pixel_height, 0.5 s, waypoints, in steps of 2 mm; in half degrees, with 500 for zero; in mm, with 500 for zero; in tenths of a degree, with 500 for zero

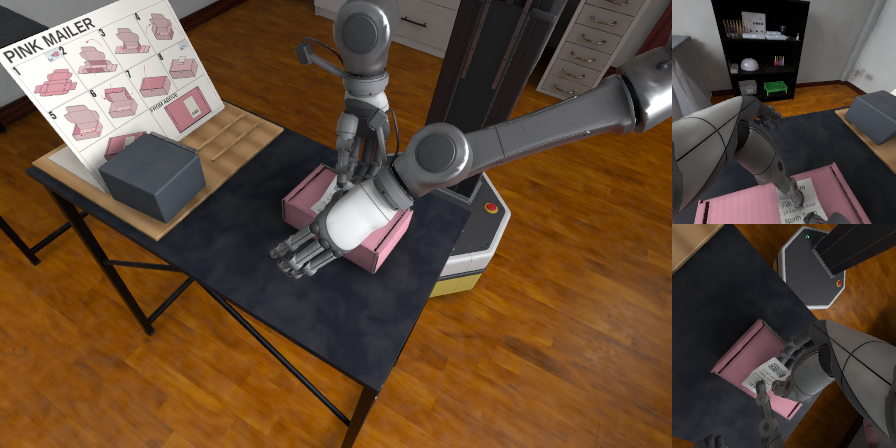R 50 476 482, -19 72 -67, 43 68 60, 24, tips 15 30 134, 25 70 136, 7 71 135, -11 72 131. L -14 500 392, -50 79 37, 55 -4 83, 104, tips 8 12 132, 25 -114 134, 6 -114 135, -11 -115 131. Base. Camera 1308, 5 78 63, 100 -7 0

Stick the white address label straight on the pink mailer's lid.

R347177416510500494499t500500500i501500499m500499500 L304231400496501502493t501497500 B500500500
